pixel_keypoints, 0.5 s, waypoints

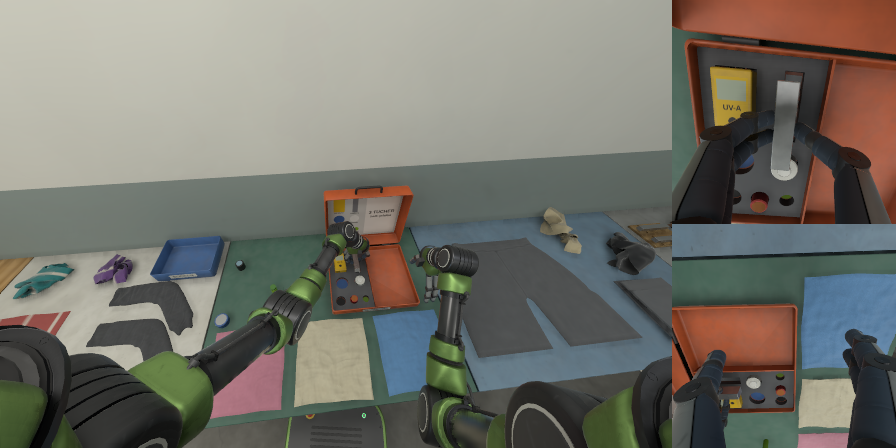R 298 193 789, 0 67 74, 17 73 -66, 126, tips 0 -75 146, 12 74 147, -12 74 147. L 86 154 979, -2 58 82, 99 -7 7, 17, tips 0 17 145, 12 -17 146, -12 -17 146. Base. Camera 900, 0 -67 -75

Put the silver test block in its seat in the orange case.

R594552500575554500592609500 L522531521523550519517550520t500485494i500513495m500513495 B500500500
